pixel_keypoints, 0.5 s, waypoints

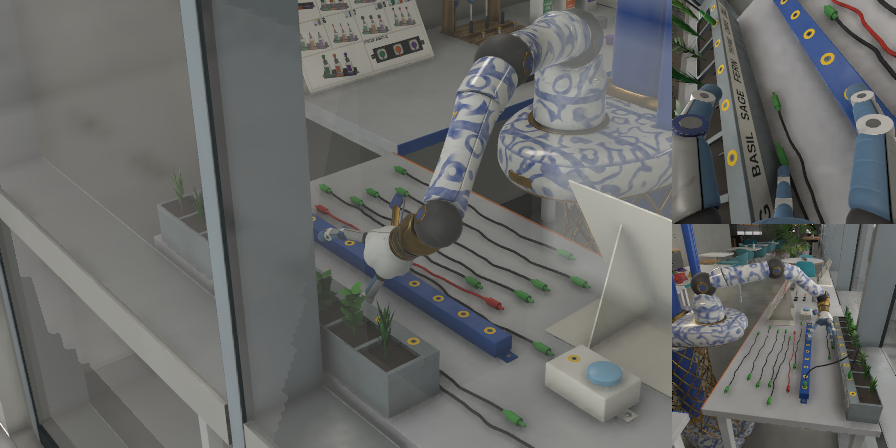R 37 79 1863, -48 31 82, 69 71 14, 142, tips 0 -82 146, 71 41 147, -72 41 147. Base. Camera 1013, -5 -88 -47

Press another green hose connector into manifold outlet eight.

R562537505494518505557615505m500500500 B500500500
